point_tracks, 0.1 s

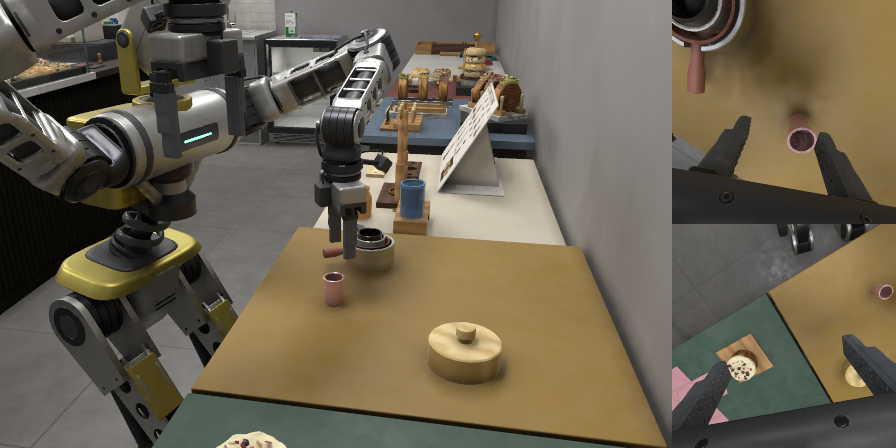R -157 -106 737, 1 93 37, 46 -33 82, 110. L 11 34 1068, 0 93 38, 32 35 -88, 64. Base. Camera 530, 0 -93 -37
0: (196.3, 31.1, 0.692)
1: (168.3, 147.3, 0.683)
2: (237.3, 124.1, 0.790)
10: (341.2, 177.0, 1.023)
11: (349.3, 251.8, 1.031)
12: (333.4, 233.5, 1.105)
base: (0.000, 0.000, 0.000)

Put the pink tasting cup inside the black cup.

0: (196.3, 31.0, 0.692)
1: (168.4, 147.2, 0.683)
2: (237.4, 124.0, 0.790)
10: (334.1, 186.3, 1.000)
11: (342.5, 262.9, 1.007)
12: (326.7, 243.5, 1.081)
